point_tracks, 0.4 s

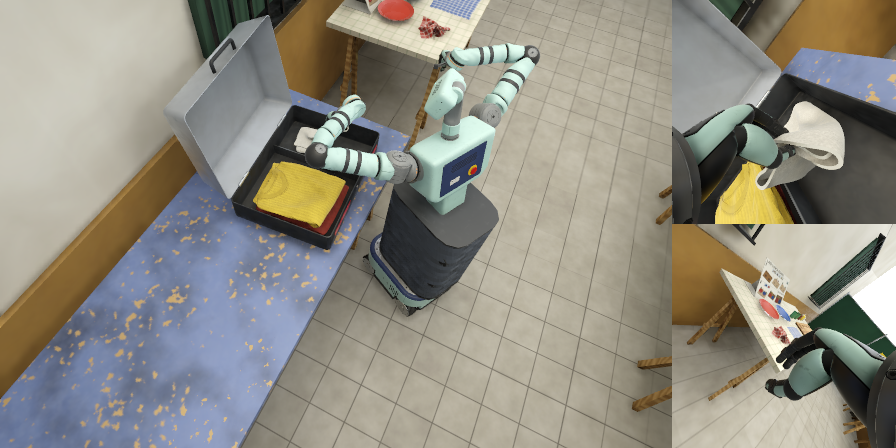R 481 -721 1918, -3 27 96, 1 -96 27, 26, tips 13 20 104, 18 58 105, 4 59 105. L -6 -417 1826, 0 52 85, 86 44 -26, 2, tips 12 -35 102, 17 -49 105, 8 -51 106. Base. Camera 1536, 4 -51 -86
0: (448.1, 47.1, 1.803)
1: (440.7, 69.2, 1.912)
2: (440.1, 60.5, 1.924)
3: (0.013, 0.020, 0.104)
4: (0.018, 0.058, 0.105)
5: (0.004, 0.059, 0.105)
10: (333.5, 105.9, 1.723)
11: (335.7, 127.8, 1.823)
12: (331.3, 125.9, 1.829)
13: (0.012, -0.035, 0.102)
14: (0.017, -0.049, 0.105)
15: (0.008, -0.051, 0.106)
base: (0.000, 0.000, 0.000)

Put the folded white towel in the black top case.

0: (448.1, 47.1, 1.803)
1: (440.7, 69.3, 1.912)
2: (440.1, 60.5, 1.924)
10: (339.0, 113.5, 1.749)
11: (341.1, 134.7, 1.849)
12: (337.1, 133.1, 1.854)
13: (0.018, -0.066, 0.084)
14: (0.017, -0.025, 0.092)
15: (0.004, -0.034, 0.097)
